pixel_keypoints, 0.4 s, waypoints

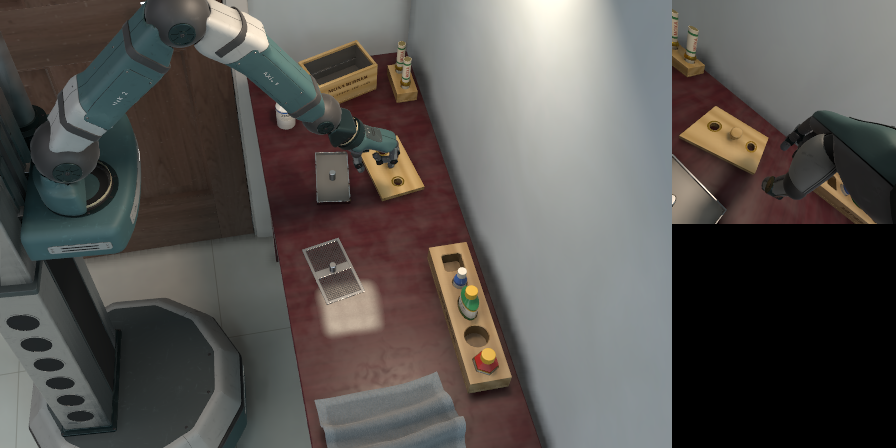R 84 -122 1750, 1 53 85, 99 -15 8, 31, tips 15 15 124, 15 78 126, 6 44 74. Base. Camera 2255, 0 -59 -81

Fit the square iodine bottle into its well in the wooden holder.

R497287544482342542507333546t500500500i500501500m500500500 B500500500
